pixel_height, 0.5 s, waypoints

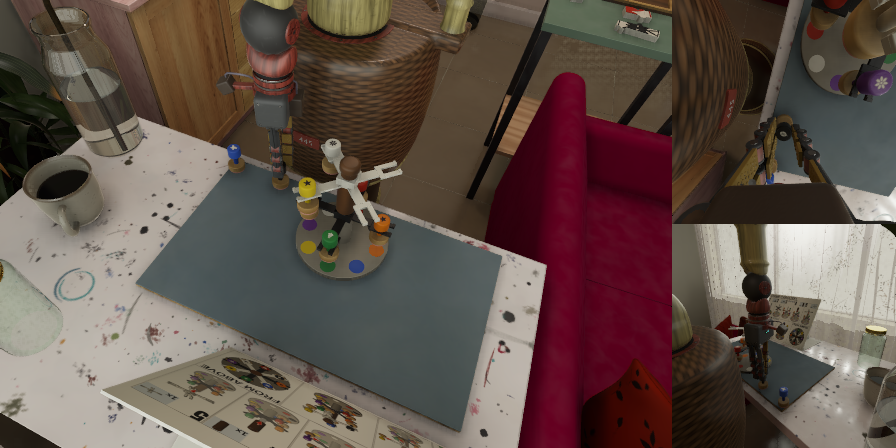R -78 604 590, 0 100 0, -9 0 -100, 24. Camera 680, 4 80 59, 100 -5 0

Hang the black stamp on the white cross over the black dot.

R280122207499564500495
